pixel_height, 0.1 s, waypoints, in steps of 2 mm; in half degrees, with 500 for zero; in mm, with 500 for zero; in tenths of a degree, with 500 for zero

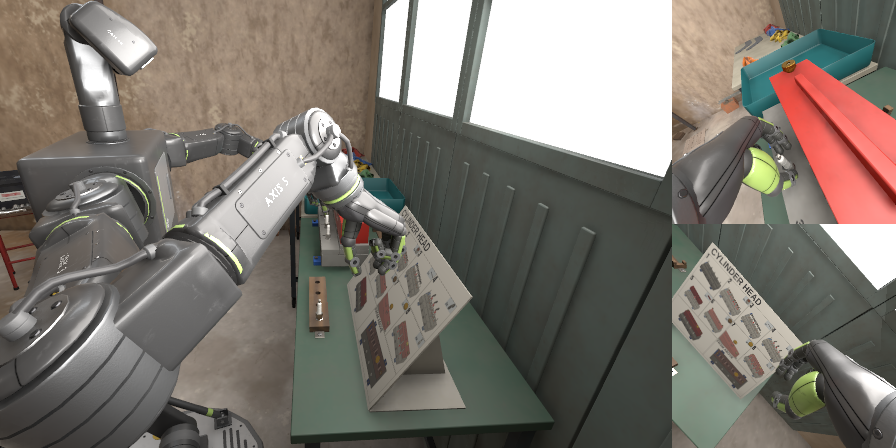R 61 268 451, 0 100 0, 94 1 34, 25, tips 15 27 124, 24 67 126, 6 67 125, -10 40 66, -21 39 60. L -23 478 1207, 27 96 2, 8 0 -100, 30, tips 15 -25 124, 23 -69 125, 6 -70 125, -10 -40 66, -21 -39 60. Base. Camera 1403, 1 40 92, 100 -3 0

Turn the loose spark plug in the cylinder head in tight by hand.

R368265568500499500501t500500500i500500500m500501500r500500500l500500500 L324210463500500500501t500500500i500499500m500500500r500501500l500500499 B500500500
